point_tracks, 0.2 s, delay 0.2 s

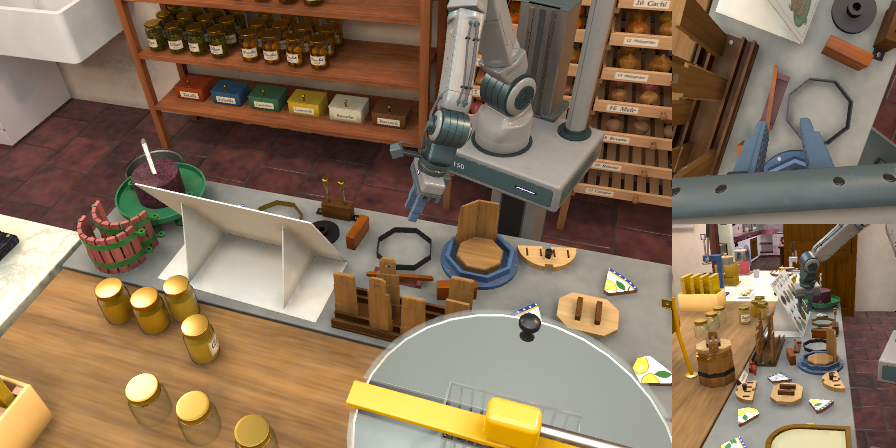R 171 -31 1383, -26 72 64, -6 -68 73, 32. Base. Camera 1127, -8 -73 -68
0: (430.4, 167.5, 1.306)
1: (412.8, 216.9, 1.364)
2: (409.3, 201.5, 1.402)
base: (0.000, 0.000, 0.000)

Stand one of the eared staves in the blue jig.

0: (414.8, 191.9, 1.231)
1: (393.8, 240.3, 1.295)
2: (395.7, 223.5, 1.332)
